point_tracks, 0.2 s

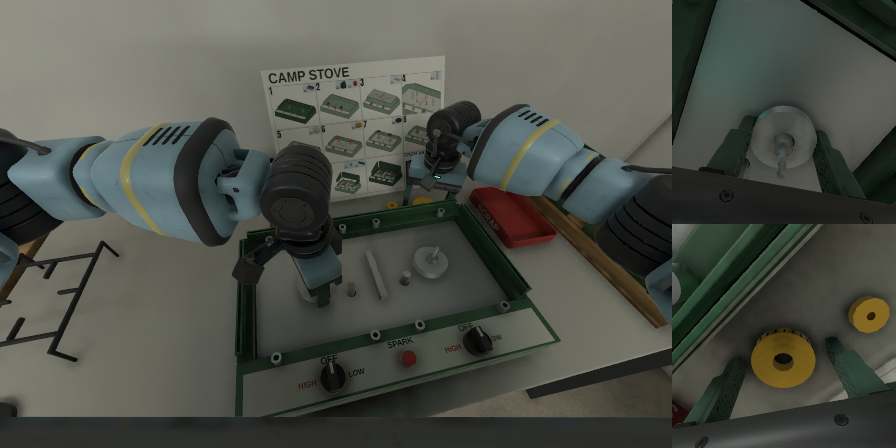R 217 -47 630, 1 65 76, -95 -22 20, 80. L -36 100 430, 2 66 75, -46 -66 59, 55. Base. Head 0 49. Camera 1320, 0 -66 -76
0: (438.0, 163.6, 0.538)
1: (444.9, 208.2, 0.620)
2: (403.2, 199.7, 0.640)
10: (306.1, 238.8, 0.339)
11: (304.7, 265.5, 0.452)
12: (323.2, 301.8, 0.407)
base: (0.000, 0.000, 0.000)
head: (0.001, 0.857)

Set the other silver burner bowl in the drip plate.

0: (438.0, 163.4, 0.538)
1: (436.3, 206.3, 0.624)
2: (411.3, 201.3, 0.636)
10: (306.3, 239.1, 0.341)
11: (301.9, 260.5, 0.462)
12: (327.0, 309.5, 0.401)
head: (0.003, 0.856)
